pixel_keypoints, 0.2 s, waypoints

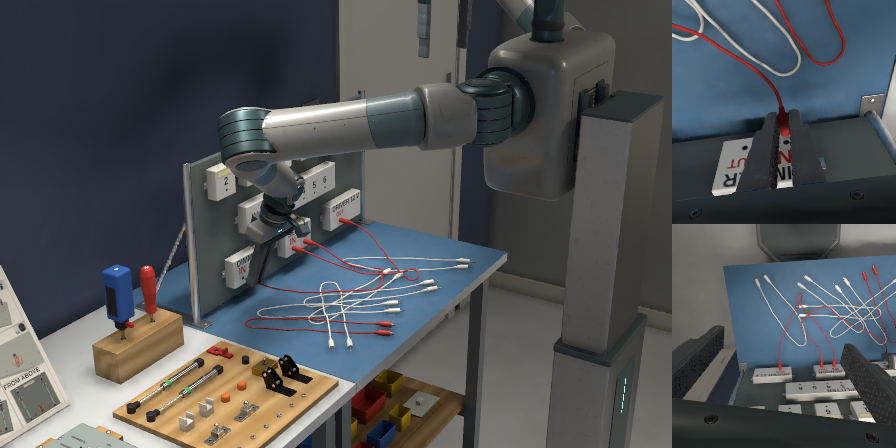R 243 -399 2110, 0 92 39, -71 27 -65, 128. L -185 124 2135, -28 80 53, -54 32 -78, 12. Base. Camera 1909, -1 -92 -38

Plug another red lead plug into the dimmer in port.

R608156500626228500585243500 L431516500416581502422576498 B500500500
